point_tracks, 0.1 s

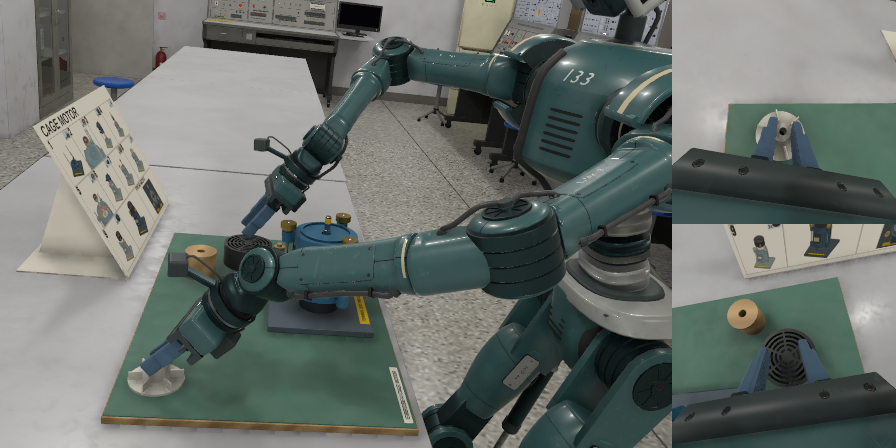R -164 3 1240, -67 72 18, -15 -37 92, 41. L -238 179 868, -76 57 32, 16 -33 93, 20. Base. Camera 540, 11 -93 -35
0: (290.2, 178.6, 1.218)
1: (248.8, 230.8, 1.212)
2: (247.9, 219.0, 1.267)
10: (218.9, 310.8, 0.829)
11: (161.8, 350.5, 0.886)
12: (149.4, 366.1, 0.849)
base: (0.000, 0.000, 0.000)

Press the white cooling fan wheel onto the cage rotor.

0: (290.2, 178.7, 1.218)
1: (248.8, 230.9, 1.212)
2: (247.9, 219.0, 1.267)
10: (218.8, 310.9, 0.828)
11: (160.2, 352.7, 0.881)
12: (151.1, 364.1, 0.854)
